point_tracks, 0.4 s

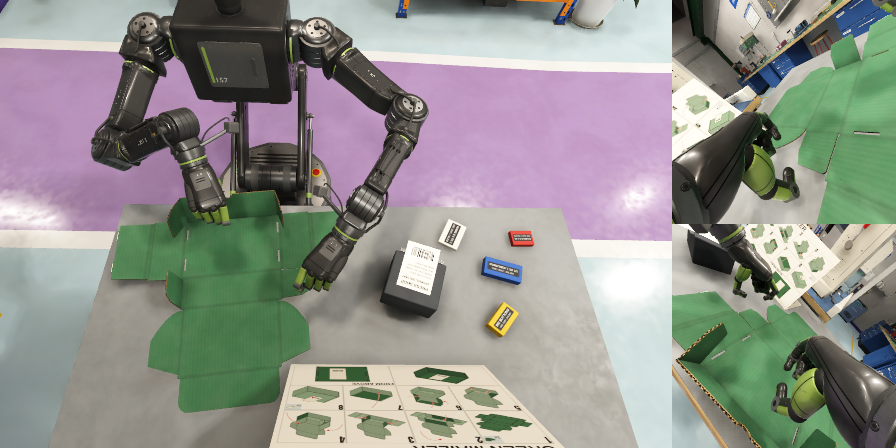R -261 -19 870, 4 56 83, 38 76 -53, 11, tips 17 28 106, 18 64 107, 6 44 74, -10 40 66, -21 39 59. L -56 130 849, -22 66 72, 59 -50 64, 29, tips 16 -16 107, 16 -78 108, 6 -43 74, -10 -40 66, -22 -39 60. Base. Camera 1657, 2 -46 -89
0: (207.1, 181.8, 0.771)
1: (222.5, 210.1, 0.878)
2: (225.4, 219.7, 0.862)
3: (0.017, 0.028, 0.106)
4: (0.018, 0.064, 0.107)
5: (0.006, 0.044, 0.074)
6: (-0.010, 0.040, 0.066)
7: (-0.021, 0.039, 0.059)
10: (320.9, 247.9, 0.763)
11: (317.3, 273.4, 0.865)
12: (303.9, 286.2, 0.834)
13: (0.016, -0.016, 0.107)
14: (0.016, -0.078, 0.108)
15: (0.006, -0.043, 0.074)
16: (-0.010, -0.040, 0.066)
17: (-0.022, -0.039, 0.060)
base: (0.000, 0.000, 0.000)

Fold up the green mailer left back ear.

0: (221.9, 155.5, 0.808)
1: (235.1, 186.6, 0.915)
2: (235.0, 196.3, 0.897)
3: (0.017, 0.028, 0.107)
4: (0.017, 0.066, 0.108)
5: (0.006, 0.044, 0.075)
6: (-0.010, 0.040, 0.067)
7: (-0.021, 0.039, 0.060)
10: (321.4, 252.4, 0.760)
11: (317.0, 278.5, 0.860)
12: (303.7, 291.1, 0.829)
13: (0.016, -0.016, 0.106)
14: (0.016, -0.078, 0.107)
15: (0.006, -0.043, 0.075)
16: (-0.010, -0.040, 0.067)
17: (-0.021, -0.039, 0.059)
